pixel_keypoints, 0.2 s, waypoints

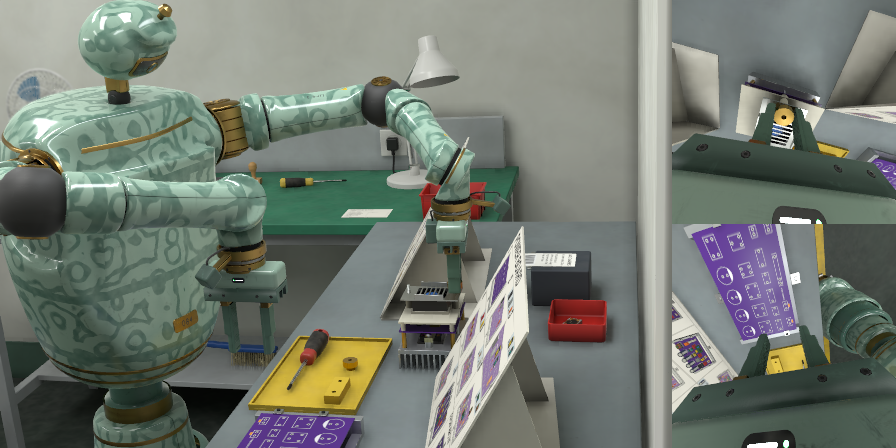R -122 174 1481, 7 96 28, -96 -1 28, 42. L 207 102 1774, 8 95 30, -17 31 -94, 25. Base. Camera 754, -8 -95 -29

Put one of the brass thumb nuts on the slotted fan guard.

R407560500 L614490500613591508620585492 B500500500
